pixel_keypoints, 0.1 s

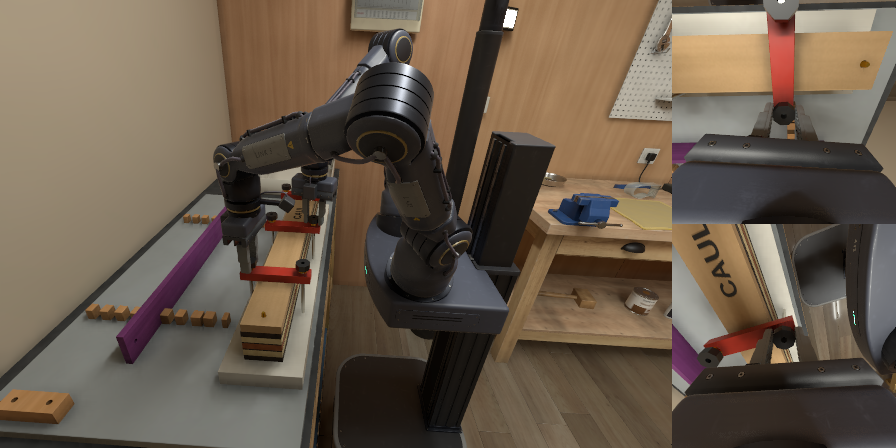R -61 -14 879, -5 88 47, 97 16 -20, 31. L -186 82 686, -4 88 47, -15 46 -88, 30. Base. Camera 590, 4 -88 -47

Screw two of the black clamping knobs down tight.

R478430499467488502488494497 L408481500407568492419545506 B500500500
